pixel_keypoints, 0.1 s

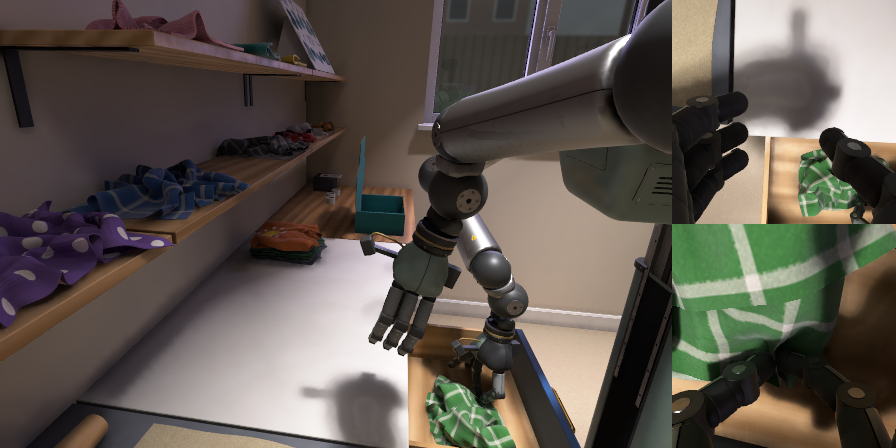R 321 375 875, -13 95 29, -22 -31 93, 0, tips 0 -15 143, 23 96 135, 0 2 146, -23 95 136. L 86 160 614, -33 87 35, 17 -31 93, 50, tips 0 35 145, 23 -33 146, 0 -33 147, -23 -33 146. Base. Camera 1268, 2 -95 -32

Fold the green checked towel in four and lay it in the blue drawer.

R656684501645758502640748502t500529484i500493505m500458464r500493504 L585555500555635497553671504t500500500i500500500m500500500r500500500 B500500500
